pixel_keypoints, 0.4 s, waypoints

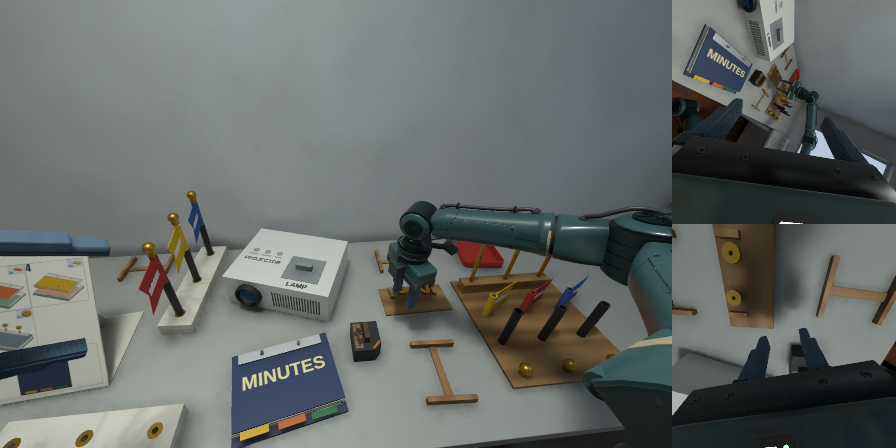R 159 166 651, -1 83 56, 39 52 -76, 42. L -257 78 281, 63 9 77, 36 -91 -19, 110. Base. Head -22 34. Camera 603, 0 -83 -56

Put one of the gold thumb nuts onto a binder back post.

R576529647560570627576593640 L086645501
